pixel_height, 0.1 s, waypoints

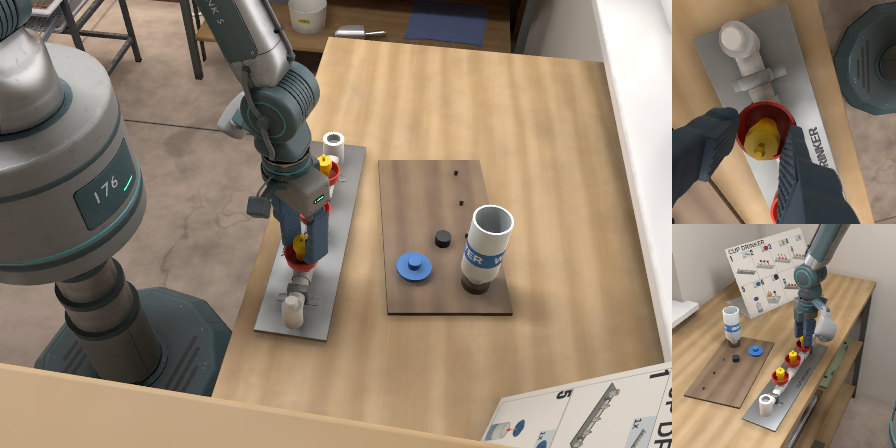R -62 700 592, 1 100 0, -70 1 71, 37. Base. Camera 795, 0 75 66, 100 0 0

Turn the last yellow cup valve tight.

R290241096499417502500 B501500500
